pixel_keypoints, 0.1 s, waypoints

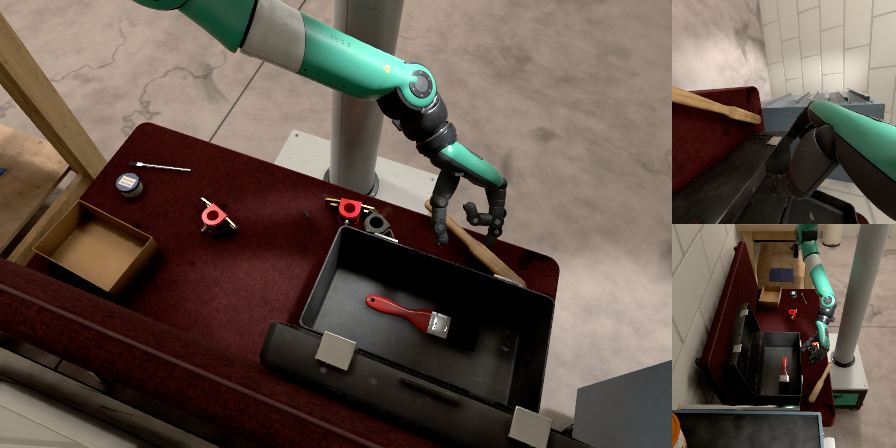R 225 21 755, -2 96 27, 100 1 4, 40, tips 22 16 153, 22 100 154, 8 54 93. Camera 844, 2 -48 -88

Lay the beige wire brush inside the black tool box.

R624387522615493519648480532t500500500i500500500m500500500
